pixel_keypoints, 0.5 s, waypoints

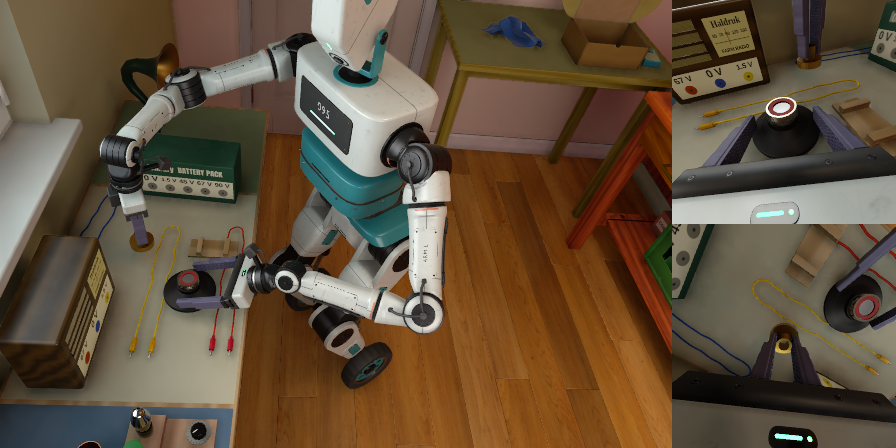R -470 25 1266, -11 67 73, 42 70 -58, 25. L -345 144 1255, -94 10 31, 15 -71 69, 100. Base. Camera 1081, 11 -67 -73

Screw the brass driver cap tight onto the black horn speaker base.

R327488458329535456338548465 L400586505364565504348622509 B500500500
